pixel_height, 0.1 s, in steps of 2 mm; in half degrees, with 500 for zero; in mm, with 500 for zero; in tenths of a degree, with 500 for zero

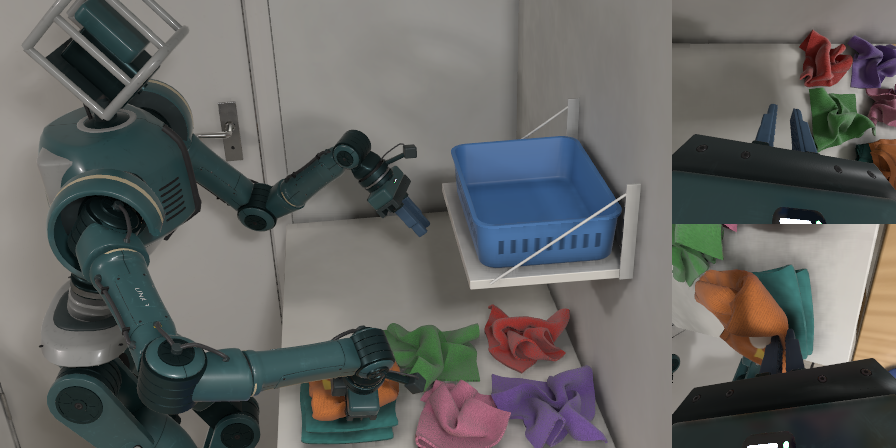R -51 1011 1225, -18 86 48, 4 50 -87, 6. L 101 903 1626, 61 77 -17, -27 0 -96, 20. Base. Camera 1845, -4 48 88, 100 8 0

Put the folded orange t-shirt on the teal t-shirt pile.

R351406415501500500518 B500500500
